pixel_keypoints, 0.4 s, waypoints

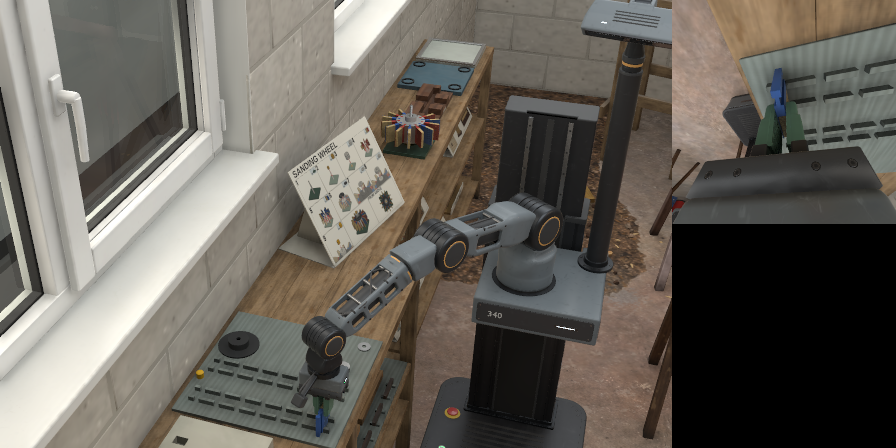R -26 396 1957, -1 86 52, -94 -17 28, 10. Base. Camera 1437, 0 -85 -53

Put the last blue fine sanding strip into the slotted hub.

R487698498491763499483760498 B500500500
